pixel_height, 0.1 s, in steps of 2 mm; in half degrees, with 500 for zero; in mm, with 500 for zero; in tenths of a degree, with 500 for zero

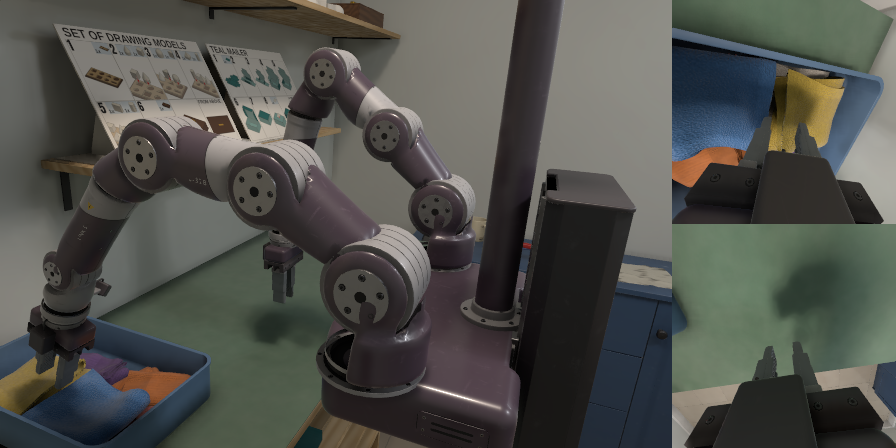R -96 472 981, -1 100 0, 38 0 92, 26. L -459 506 707, -31 94 13, -87 -34 37, 36. Base. Camera 1463, 1 29 96, 100 -5 0

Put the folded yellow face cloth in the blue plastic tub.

R282293495 L062369483499500495500
